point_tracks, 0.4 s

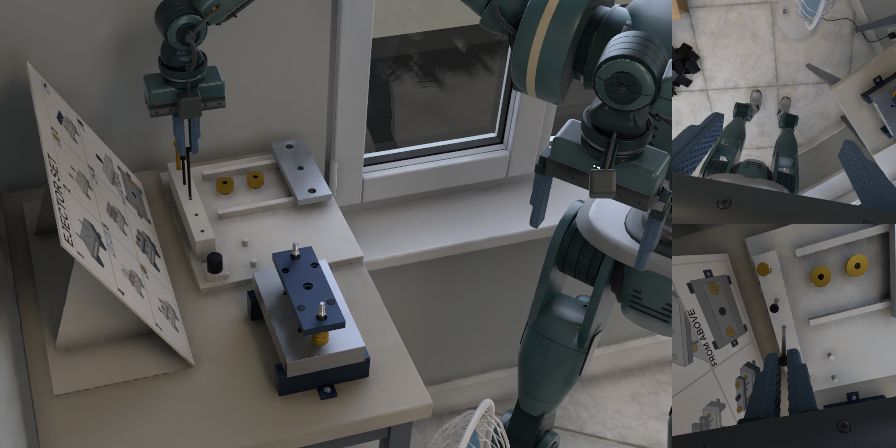R -224 -119 1686, -4 77 64, 95 -16 25, 8. L 274 12 1207, -4 76 65, -85 -37 38, 110. Base. Camera 1171, 4 -76 -65
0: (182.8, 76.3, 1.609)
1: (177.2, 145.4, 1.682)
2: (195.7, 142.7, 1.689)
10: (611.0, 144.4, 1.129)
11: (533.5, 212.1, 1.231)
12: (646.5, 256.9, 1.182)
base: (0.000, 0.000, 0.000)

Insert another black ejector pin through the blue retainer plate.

0: (200.6, 55.4, 1.531)
1: (196.9, 128.6, 1.606)
2: (210.8, 126.6, 1.611)
10: (611.1, 144.4, 1.128)
11: (533.5, 212.2, 1.231)
12: (646.5, 256.9, 1.182)
